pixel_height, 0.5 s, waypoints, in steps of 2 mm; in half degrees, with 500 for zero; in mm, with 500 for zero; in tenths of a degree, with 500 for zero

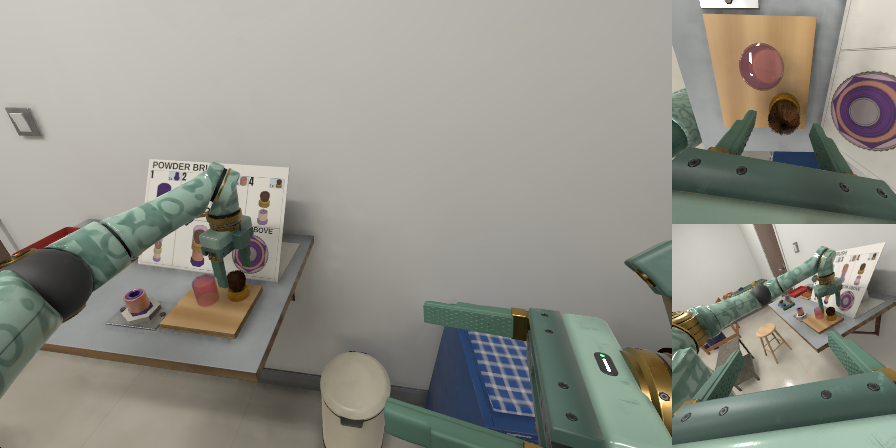R 71 201 151, -88 21 43, 46 14 87, 110. L -231 406 523, -1 100 -1, 35 1 94, 71. Base. Camera 1341, 0 48 88, 100 0 0

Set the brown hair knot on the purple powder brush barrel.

R423354570 L237289440500500500500 B500500500
